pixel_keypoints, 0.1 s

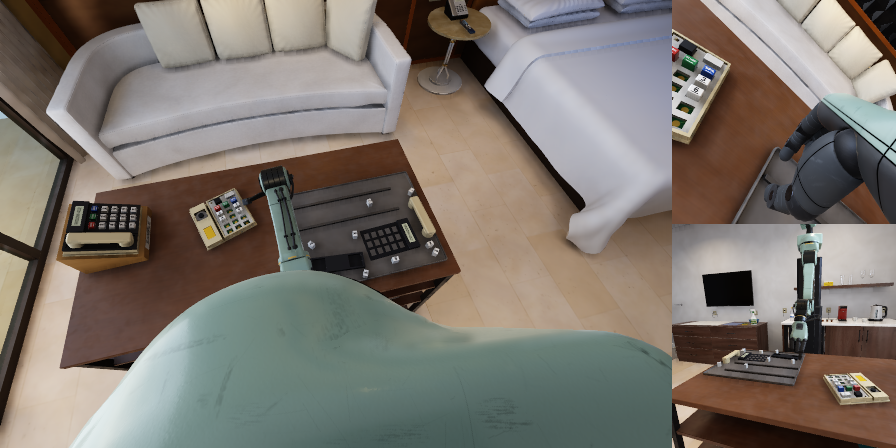R -195 -84 1017, 10 53 84, -30 -79 53, 19, tips 19 29 148, 20 83 150, 8 52 90, -13 49 79. Base. Head -20 60. Camera 1768, 0 -49 -87

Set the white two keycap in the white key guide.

R440439500453478501446463504t500499501i500500500m500500500r500500500 B500500500
